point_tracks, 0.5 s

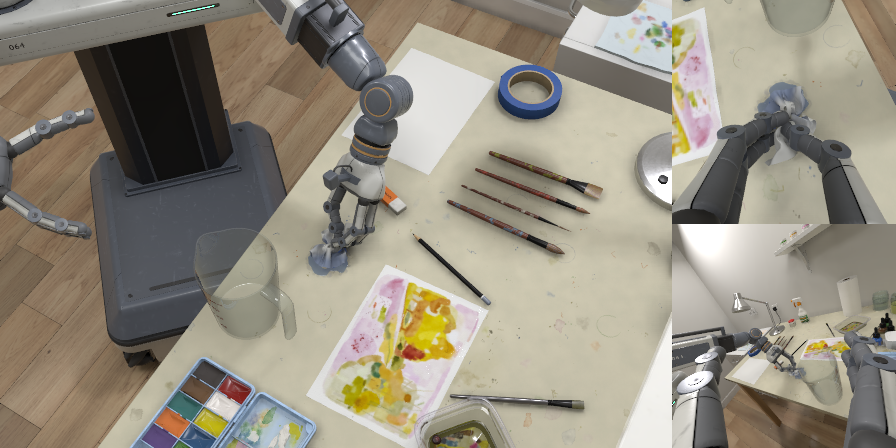R -321 -64 1043, 100 -1 7, 2 98 -22, 126, tips 0 -75 146, 12 74 147, -12 74 147. L 7 23 1343, -28 85 44, -66 -50 56, 0, tips 0 3 145, 12 -3 145, -12 -6 147. Camera 1147, -4 -56 -83
0: (-19.7, 172.3, 1.035)
1: (81.2, 116.8, 1.059)
2: (75.9, 229.1, 1.027)
3: (0.000, -0.075, 0.146)
4: (0.012, 0.074, 0.147)
5: (-0.012, 0.074, 0.147)
10: (361.1, 171.4, 1.290)
11: (335.2, 233.8, 1.348)
12: (343.4, 240.1, 1.337)
13: (0.000, 0.003, 0.145)
14: (0.012, -0.003, 0.145)
15: (-0.012, -0.006, 0.147)

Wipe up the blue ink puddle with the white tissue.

10: (352.3, 182.3, 1.281)
11: (319.5, 239.1, 1.349)
12: (342.1, 256.9, 1.318)
13: (0.000, 0.026, 0.146)
14: (0.012, -0.026, 0.147)
15: (-0.012, -0.026, 0.146)
